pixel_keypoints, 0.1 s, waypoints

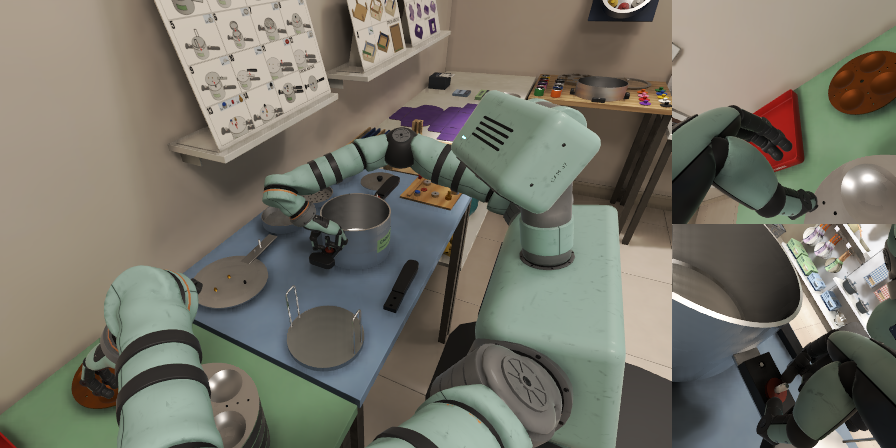R -15 68 957, 6 83 56, 99 1 -12, 11, tips 15 22 91, 15 53 91, 5 38 54. L -284 224 534, 5 83 56, 100 0 -9, 44, tips 12 -11 105, 17 -67 105, 3 -68 105. Base. Camera 685, -5 -83 -56

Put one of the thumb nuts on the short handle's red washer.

R490478500485539500501540499t499493499i499510500m500499505 L262652502316741500276739500t500500500i500501500m500501500 B500500501
